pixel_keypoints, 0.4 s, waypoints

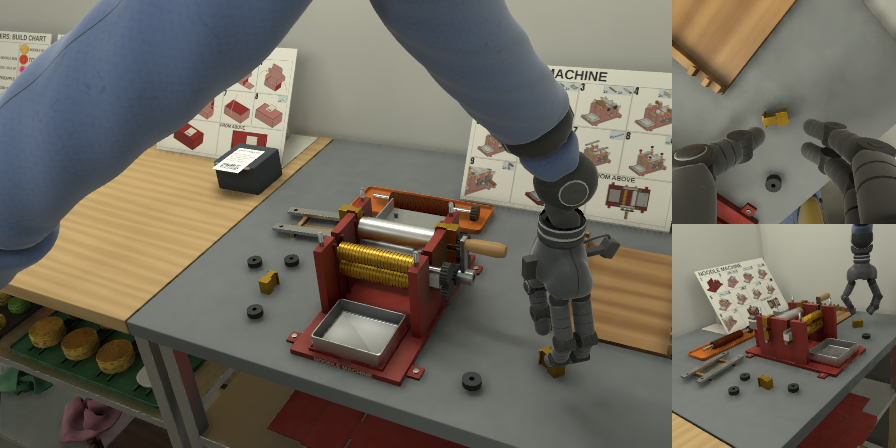R 315 166 975, 11 84 53, 17 51 -84, 42, tips 0 -33 176, 15 31 178, -15 31 178. Base. Camera 760, -11 -85 -52

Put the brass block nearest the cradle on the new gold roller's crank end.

R717556509702633510722677507t500498500i500503500m500503500 B500500500
